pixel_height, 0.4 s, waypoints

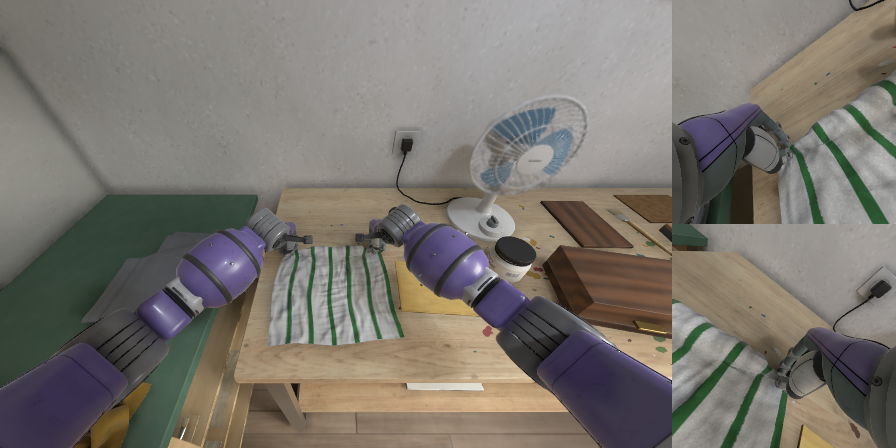R 113 555 486, -1 100 1, -4 -1 100, 0, tips 16 42 123, 21 56 125, 4 55 124, -12 51 122. L -130 554 475, 0 100 1, 4 1 -100, 0, tips 19 -47 121, 24 -58 125, 4 -51 122, -12 -52 122. Base. Head 0 43. Camera 721, 0 68 73, 100 0 0

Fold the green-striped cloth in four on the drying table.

R374249167499499499500t503525487i499482493m500493497r500500500 L290252168499500500500t500480489i496519492m501502499r500499500 B500500500
